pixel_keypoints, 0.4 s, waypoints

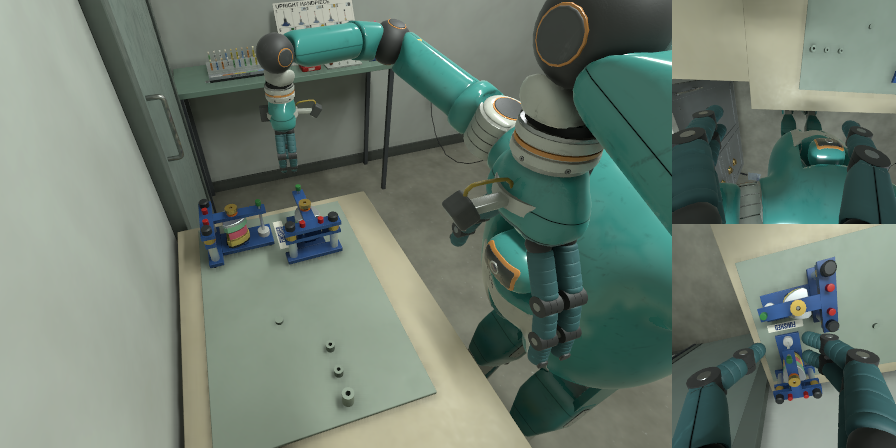R -110 -148 886, 2 75 66, 14 65 -74, 40, tips 0 -29 145, 12 27 146, -12 28 146. L 162 59 383, 2 75 66, -30 -63 72, 126, tips 0 75 145, 12 -74 147, -12 -74 147. Base. Camera 707, -2 -75 -66

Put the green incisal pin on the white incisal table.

done
